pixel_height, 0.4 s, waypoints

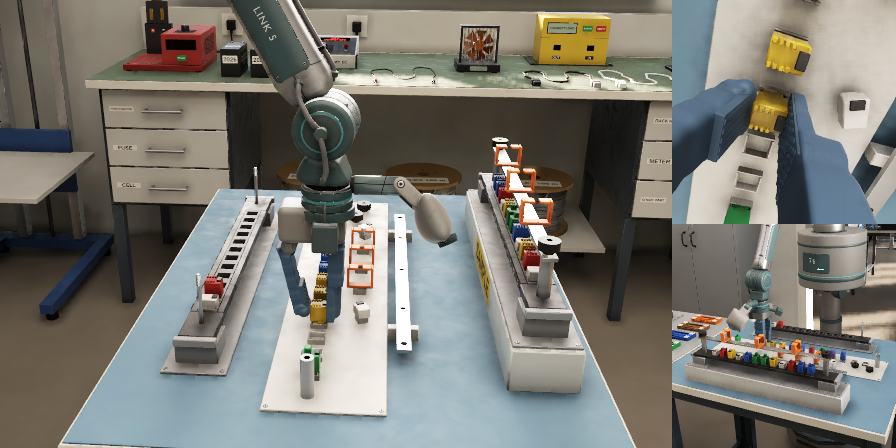R -9 480 884, 0 100 0, 100 0 -6, 21. Base. Camera 504, 0 38 93, 100 -1 0

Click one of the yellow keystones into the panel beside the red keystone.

R310269078500500500479 B500500500
